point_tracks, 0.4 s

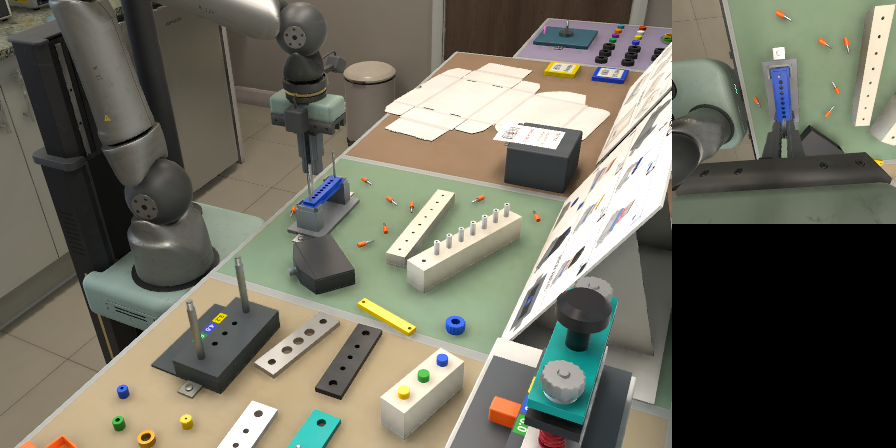R -39 -96 1100, 6 84 54, 88 21 -43, 7. Camera 623, -6 -84 -54
0: (305.5, 95.4, 1.036)
1: (304.4, 163.0, 1.106)
2: (318.5, 165.8, 1.094)

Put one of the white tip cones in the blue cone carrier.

0: (306.5, 98.2, 1.039)
1: (305.5, 165.5, 1.108)
2: (318.9, 168.3, 1.098)
